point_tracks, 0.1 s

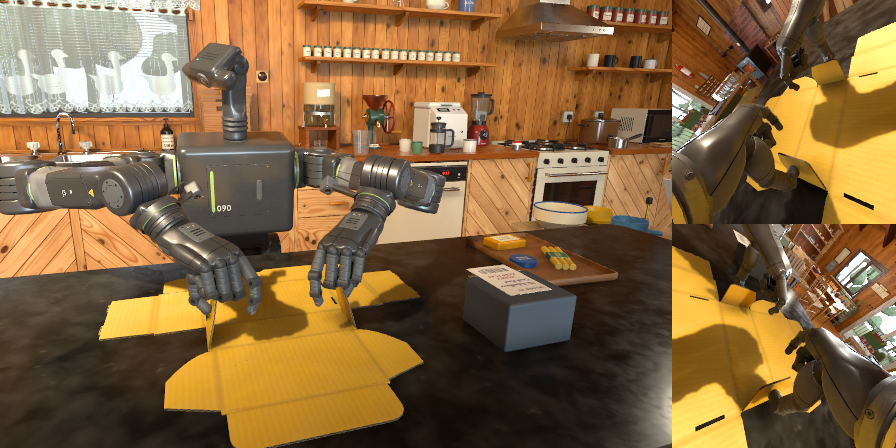R -155 124 663, 18 97 19, 90 -8 -42, 42, tips 15 7 118, 15 85 119, 6 43 75, -10 40 66, -21 39 59. L -5 113 710, -12 99 9, 52 -2 86, 42, tips 14 -7 118, 15 -86 119, 6 -43 75, -10 -40 66, -21 -39 59. Base. Camera 353, 1 -96 -27
0: (209.0, 228.5, 0.641)
1: (211.0, 308.4, 0.676)
2: (245.5, 308.1, 0.650)
3: (0.015, 0.007, 0.118)
4: (0.015, 0.085, 0.119)
5: (0.006, 0.043, 0.075)
6: (-0.010, 0.040, 0.066)
7: (-0.021, 0.039, 0.059)
10: (340.8, 219.1, 0.698)
11: (341.8, 292.6, 0.736)
12: (320.9, 298.9, 0.683)
13: (0.014, -0.007, 0.118)
14: (0.015, -0.086, 0.119)
15: (0.006, -0.043, 0.075)
16: (-0.010, -0.040, 0.066)
17: (-0.021, -0.039, 0.059)
base: (0.000, 0.000, 0.000)

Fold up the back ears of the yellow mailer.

0: (227.0, 240.0, 0.647)
1: (224.8, 317.3, 0.685)
2: (256.7, 321.4, 0.655)
3: (0.015, 0.008, 0.118)
10: (327.5, 232.3, 0.690)
11: (330.4, 304.0, 0.734)
12: (312.6, 314.2, 0.678)
13: (0.015, -0.007, 0.118)
